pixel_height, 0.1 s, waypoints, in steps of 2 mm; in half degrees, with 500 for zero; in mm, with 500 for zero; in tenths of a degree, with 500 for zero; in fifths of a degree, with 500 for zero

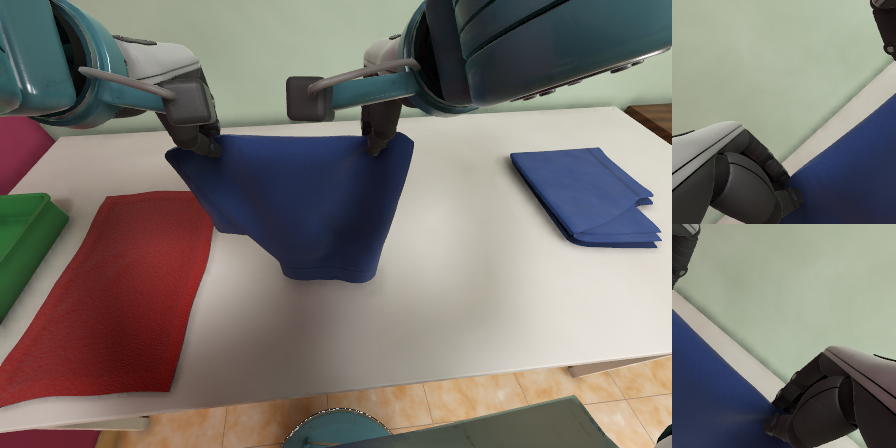R 43 181 264, -5 97 24, -6 -24 97, 1, tips 16 39 124, 20 56 126, 5 55 126. L -140 181 254, 2 97 24, 6 24 -97, 1, tips 17 -42 122, 16 -59 124, 4 -57 124. Base. Head -10 52. Camera 1288, 0 79 62, 100 0 0

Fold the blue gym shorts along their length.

R373138554500500500499t503532484i500477489m500488494 L210144553498500500499t502476488i503521491m501508496 B500500500 E503500
